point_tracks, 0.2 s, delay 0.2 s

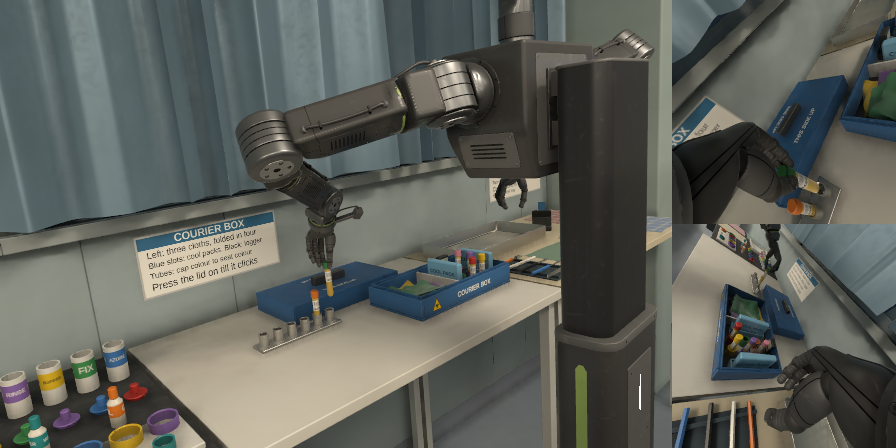R 521 -56 1457, 10 98 18, -99 9 7, 32, tips 13 17 105, 18 62 105, 4 62 105, -11 62 102, -23 63 92. L -18 95 1211, 10 98 19, 20 17 -96, 10, tips 12 -28 104, 17 -49 105, 3 -53 105, -10 -45 102, -23 -47 92. Base. Camera 473, -10 -98 -19
0: (510.7, 163.0, 1.435)
1: (521.2, 203.0, 1.455)
2: (503.1, 204.6, 1.459)
3: (0.013, 0.017, 0.105)
4: (0.018, 0.062, 0.105)
5: (0.004, 0.062, 0.105)
6: (-0.011, 0.062, 0.102)
7: (-0.023, 0.063, 0.092)
10: (322.5, 214.0, 1.188)
11: (328.9, 263.6, 1.196)
12: (326.6, 260.5, 1.226)
13: (0.012, -0.028, 0.104)
14: (0.017, -0.049, 0.105)
15: (0.003, -0.053, 0.105)
16: (-0.010, -0.045, 0.102)
17: (-0.023, -0.047, 0.092)
base: (0.000, 0.000, 0.000)

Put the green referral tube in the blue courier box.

0: (510.8, 162.9, 1.435)
1: (521.3, 203.0, 1.454)
2: (503.2, 204.5, 1.458)
3: (0.013, 0.017, 0.104)
10: (351.6, 194.4, 1.194)
11: (357.0, 243.5, 1.208)
12: (355.6, 241.7, 1.227)
13: (0.012, -0.041, 0.100)
14: (0.017, -0.041, 0.103)
15: (0.004, -0.046, 0.103)
